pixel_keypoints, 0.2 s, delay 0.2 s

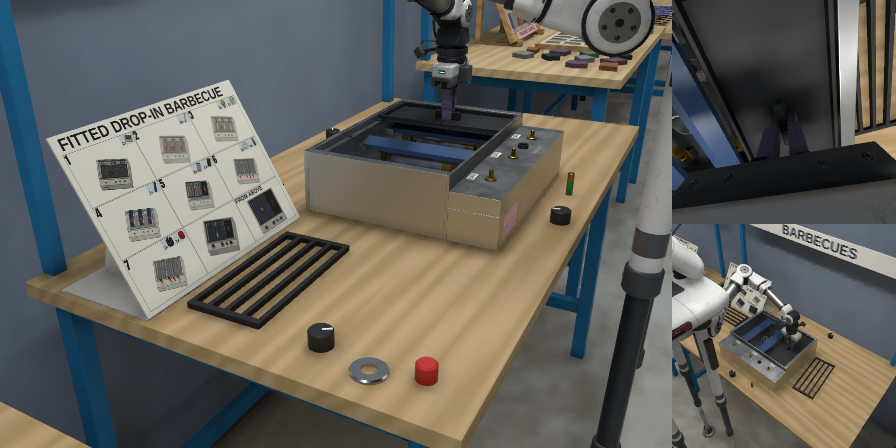R 258 -252 1523, 2 91 42, 50 -37 78, 12. Base. Camera 543, -2 -91 -42

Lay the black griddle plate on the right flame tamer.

R613256499607338496614331503 B500500500
